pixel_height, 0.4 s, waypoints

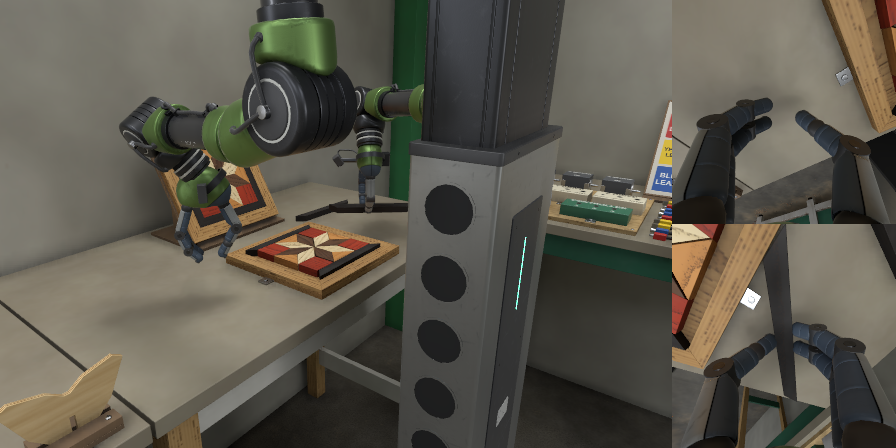R 75 346 1115, 0 98 20, -4 -20 98, 15, tips 0 -16 145, 12 16 147, -12 16 147. L -229 334 799, 0 100 0, 98 0 20, 25, tips 0 21 145, 12 -21 147, -12 -21 147. Base. Camera 426, 0 34 94, 100 1 0

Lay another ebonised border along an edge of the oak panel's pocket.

R345211073484563505485t500508497i500494498m500494498 L199254093499489501501t500500500i500500500m500500500 B500500500
